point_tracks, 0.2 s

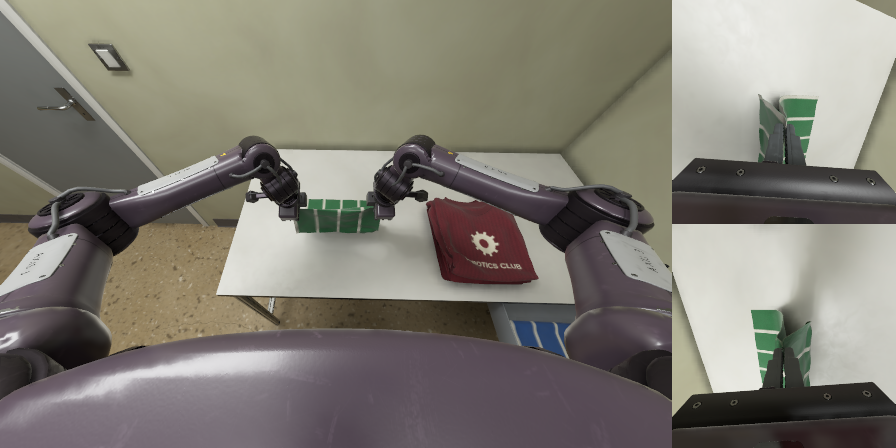R 130 -50 704, 0 19 98, 0 98 -19, 3. L -125 -48 703, 0 19 98, 0 -98 19, 3. Base. Head 0 57. Camera 1566, 0 -54 -84
0: (384.6, 195.1, 0.587)
1: (376.1, 203.5, 0.707)
2: (376.4, 210.5, 0.702)
10: (287.0, 195.9, 0.585)
11: (295.3, 204.3, 0.705)
12: (295.0, 211.3, 0.701)
base: (0.000, 0.000, 0.000)
head: (0.001, 1.001)

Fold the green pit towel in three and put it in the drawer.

0: (386.0, 190.8, 0.569)
1: (377.0, 196.7, 0.689)
2: (377.2, 204.8, 0.686)
10: (285.5, 191.7, 0.568)
11: (294.2, 197.4, 0.689)
12: (294.1, 205.7, 0.686)
